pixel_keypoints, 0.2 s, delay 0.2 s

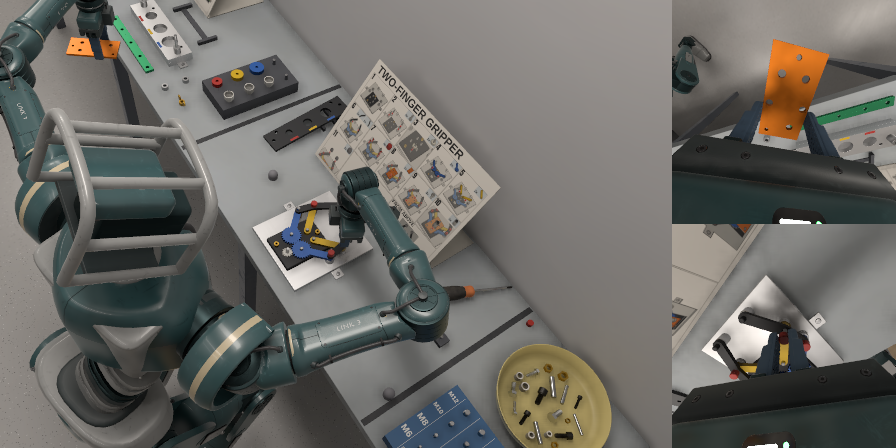R 19 32 1328, -13 53 84, 6 85 -52, 14. L -589 -448 1474, -13 53 84, -3 -85 53, 58. Base. Camera 1995, 13 -53 -84

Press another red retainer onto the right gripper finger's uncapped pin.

R515478503507516500508527506 L256173500268219498263247501 B500500500
